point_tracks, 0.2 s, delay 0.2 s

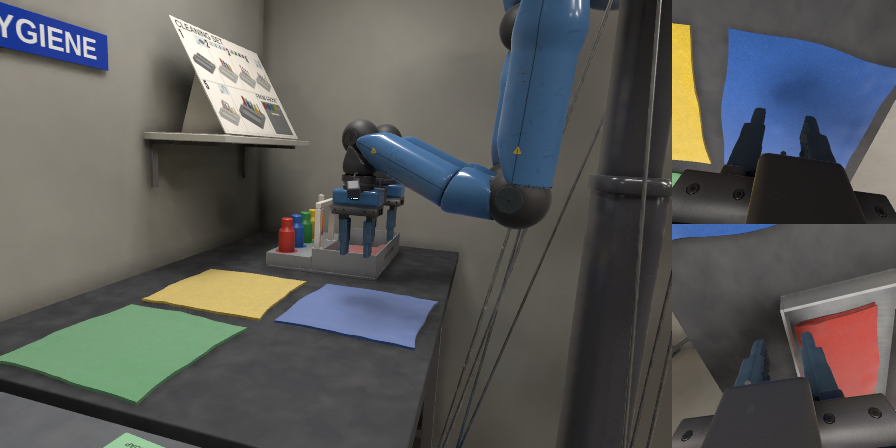R 109 24 1094, -4 98 17, -94 -9 34, 35. L 41 52 923, -4 99 17, 94 9 -33, 38. Base. Camera 312, 4 -99 -17
0: (382.5, 183.5, 1.073)
1: (390.9, 234.1, 1.085)
2: (368.9, 231.8, 1.104)
10: (357.5, 189.9, 0.903)
11: (368.5, 250.0, 0.913)
12: (341.4, 246.8, 0.932)
base: (0.000, 0.000, 0.000)

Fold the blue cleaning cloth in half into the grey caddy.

0: (381.1, 191.4, 0.996)
1: (391.2, 245.9, 1.005)
2: (365.8, 243.1, 1.026)
10: (353.4, 201.2, 0.825)
11: (365.0, 266.9, 0.835)
12: (335.6, 262.8, 0.854)
